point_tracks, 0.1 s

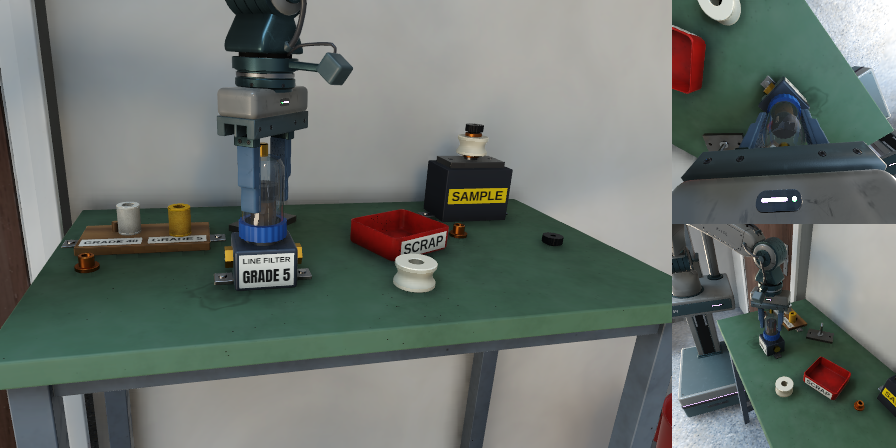R -81 -33 596, -4 95 31, -43 27 -86, 48. Camera 266, 5 -95 -32
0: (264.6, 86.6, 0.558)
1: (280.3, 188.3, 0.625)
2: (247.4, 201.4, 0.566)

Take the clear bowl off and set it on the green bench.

0: (259.2, 83.4, 0.560)
1: (261.5, 185.1, 0.625)
2: (255.2, 198.0, 0.570)
